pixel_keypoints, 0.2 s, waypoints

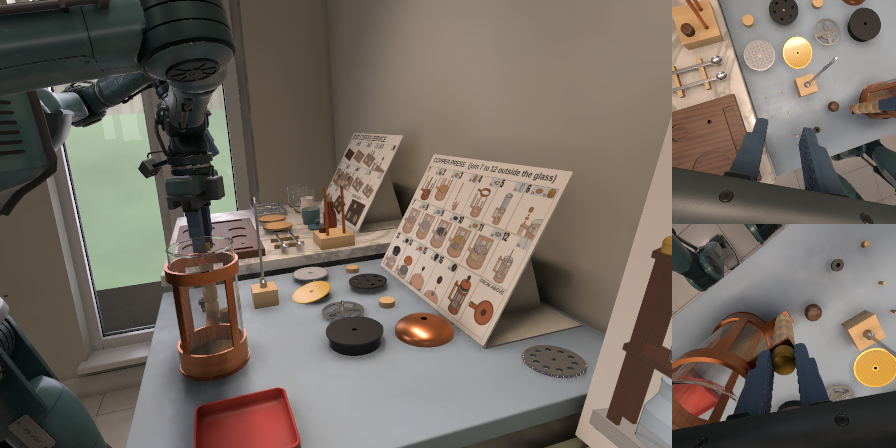R -226 34 731, 7 97 25, 7 -25 97, 21. L -272 -153 911, 46 88 12, -23 26 -94, 32. Base. Camera 367, -6 -97 -24

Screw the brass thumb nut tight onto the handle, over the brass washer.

R357424498359533509374525489 L343314500 B500500500
